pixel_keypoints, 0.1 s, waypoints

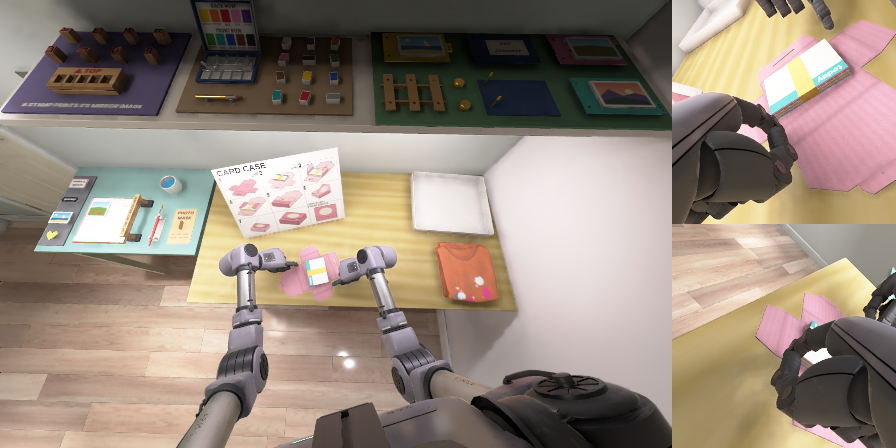R 50 215 892, -2 37 93, -98 20 -10, 0, tips 32 78 94, 26 110 121, 5 40 64, -11 38 58, -27 36 55. L -222 176 906, 0 38 93, -94 33 -13, 0, tips 33 -78 94, 26 -110 121, 5 -40 64, -11 -38 58, -27 -36 55. Base. Camera 927, 0 -37 -93

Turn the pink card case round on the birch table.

R514571501514578501509580501t500500500i500500500m500500500r500500500l500500500 L439550506444561505449558505t500500500i500501500m500500500r500500500l500501501 B500500500
